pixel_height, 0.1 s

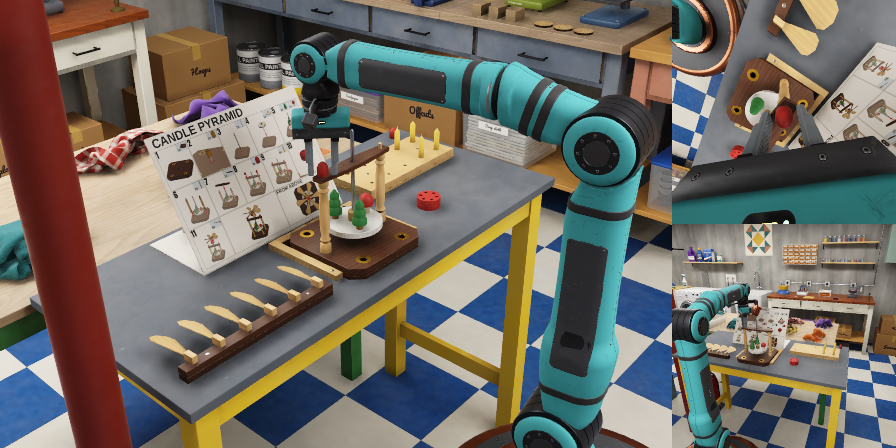R -46 687 1476, 0 100 0, -100 0 -3, 35. Base. Camera 904, -1 48 88, 100 3 0

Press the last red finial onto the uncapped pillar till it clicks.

R321153247500500500500 B500500500
